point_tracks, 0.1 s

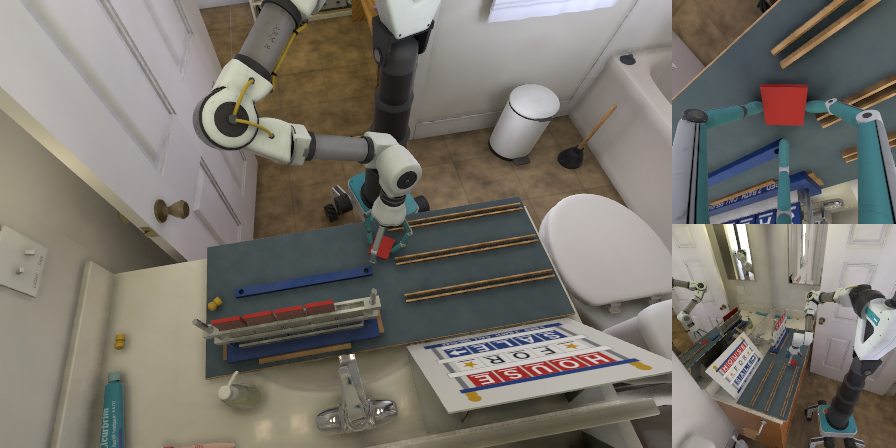R 120 74 991, -6 66 75, 57 64 -52, 63, tips 0 -38 199, 34 19 199, -32 19 199. Base. Camera 945, -5 -47 -88
0: (385.4, 221.0, 0.901)
1: (369.0, 239.6, 1.013)
2: (388.1, 260.0, 0.969)
3: (0.000, -0.038, 0.199)
4: (0.034, 0.019, 0.199)
5: (-0.032, 0.019, 0.199)
base: (0.000, 0.000, 0.000)

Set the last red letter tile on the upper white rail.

0: (386.4, 220.5, 0.902)
1: (370.0, 241.1, 1.010)
2: (392.1, 258.4, 0.972)
3: (0.000, -0.037, 0.199)
4: (0.033, 0.018, 0.199)
5: (-0.033, 0.019, 0.199)
